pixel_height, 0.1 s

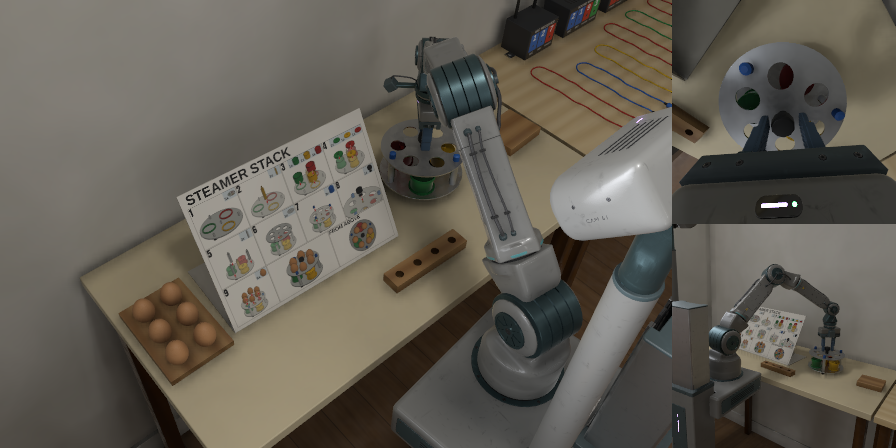R 204 1072 1214, 1 100 1, 3 -1 100, 42. Base. Camera 1187, 0 75 66, 100 0 0

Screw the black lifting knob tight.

R424137115500500500460 B500500500
